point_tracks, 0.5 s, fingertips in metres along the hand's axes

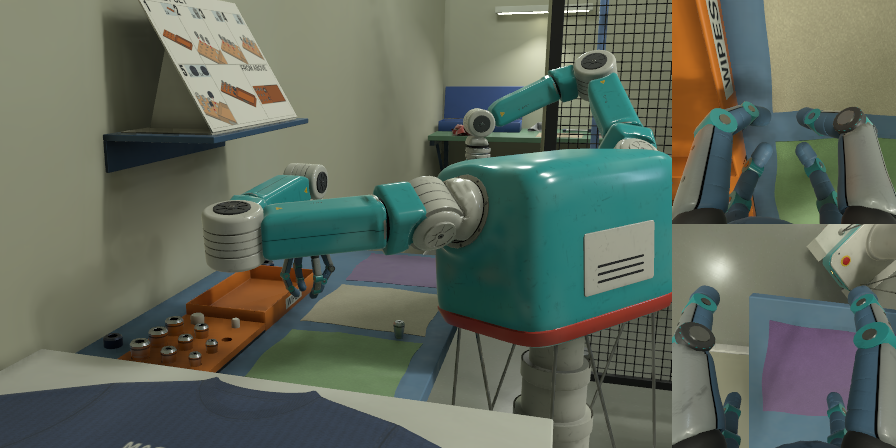R 349 -37 1738, 1 98 22, -83 13 -54, 126, tips 0 -73 123, 72 0 123, 0 72 123, -72 0 123. L -55 127 1369, 1 97 22, 89 -11 44, 34, tips 0 24 123, 24 0 123, 0 -24 123, -24 0 123. Base. Camera 488, -1 -98 -22
0: (476.6, 160.2, 1.712)
1: (495.7, 204.8, 1.777)
2: (453.2, 211.7, 1.698)
3 thumb: (0.000, -0.073, 0.123)
4 index: (0.072, 0.000, 0.123)
5 middle: (0.000, 0.072, 0.123)
6 ring: (-0.072, 0.000, 0.123)
10: (305.6, 228.3, 1.343)
11: (319.4, 285.7, 1.381)
12: (294.1, 289.9, 1.357)
13 thumb: (0.000, 0.024, 0.123)
14 index: (0.024, 0.000, 0.123)
15 middle: (0.000, -0.024, 0.123)
16 ring: (-0.024, 0.000, 0.123)
base: (0.000, 0.000, 0.000)

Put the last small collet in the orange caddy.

0: (476.7, 160.2, 1.712)
1: (495.7, 204.8, 1.777)
2: (453.3, 211.6, 1.698)
10: (322.7, 223.3, 1.381)
11: (335.8, 279.2, 1.420)
12: (311.5, 283.2, 1.396)
14 index: (0.023, 0.000, 0.123)
